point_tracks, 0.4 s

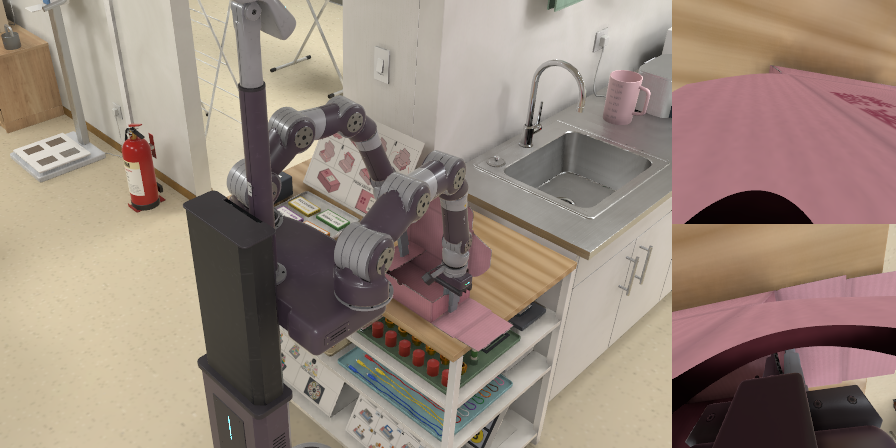R 318 226 2099, 1 82 57, 66 42 -62, 6. L 172 72 2204, 18 90 39, 64 20 -75, 65. Base. Camera 1393, -1 -82 -57
0: (452.9, 270.5, 2.031)
1: (446.0, 302.3, 2.107)
2: (453.2, 306.9, 2.091)
10: (387.8, 210.1, 2.157)
11: (404.3, 250.9, 2.172)
12: (383.9, 244.5, 2.236)
base: (0.000, 0.000, 0.000)

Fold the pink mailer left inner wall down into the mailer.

0: (452.8, 271.7, 2.033)
1: (446.6, 304.1, 2.107)
2: (452.0, 307.6, 2.095)
10: (391.1, 222.0, 2.158)
11: (402.1, 262.1, 2.191)
12: (384.5, 253.5, 2.241)
